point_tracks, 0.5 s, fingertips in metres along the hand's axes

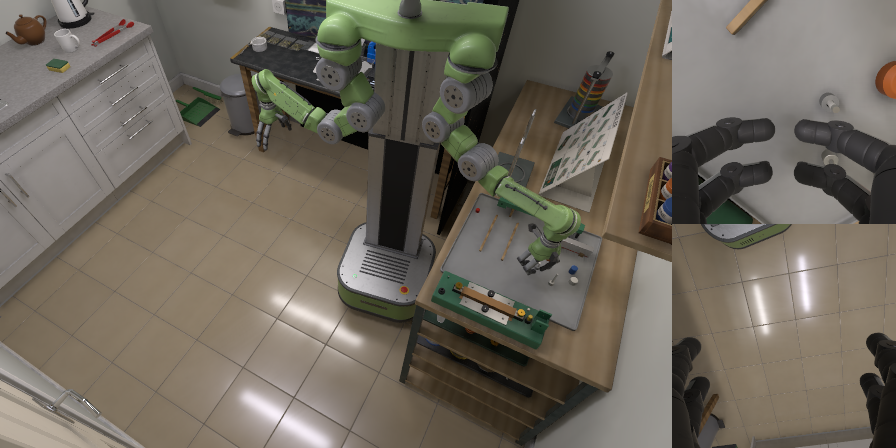R -253 -364 1819, 4 62 78, -61 64 -47, 126, tips 18 -74 147, 18 74 147, -18 74 147, -18 -74 147. L 663 145 1481, 2 62 78, 96 -24 17, 13, tips 18 15 131, 18 -14 131, -18 -16 131, -18 16 131. Base. Camera 1341, -4 -62 -79
0: (269.1, 110.9, 1.725)
1: (285.3, 125.3, 1.853)
2: (261.3, 144.5, 1.784)
3 thumb: (0.018, -0.074, 0.147)
4 index: (0.018, 0.074, 0.147)
5 middle: (-0.018, 0.074, 0.147)
6 ring: (-0.018, -0.074, 0.147)
10: (545.3, 245.6, 1.387)
11: (537.1, 265.0, 1.483)
12: (528.4, 267.6, 1.478)
13 thumb: (0.018, 0.015, 0.131)
14 index: (0.018, -0.014, 0.131)
15 middle: (-0.018, -0.016, 0.131)
16 ring: (-0.018, 0.016, 0.131)
base: (0.000, 0.000, 0.000)

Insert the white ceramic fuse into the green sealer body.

0: (269.2, 110.9, 1.724)
1: (285.4, 125.3, 1.853)
2: (261.4, 144.5, 1.784)
10: (555.8, 243.8, 1.409)
11: (547.2, 262.6, 1.506)
12: (539.1, 266.0, 1.499)
14 index: (0.018, -0.015, 0.131)
16 ring: (-0.018, 0.015, 0.131)
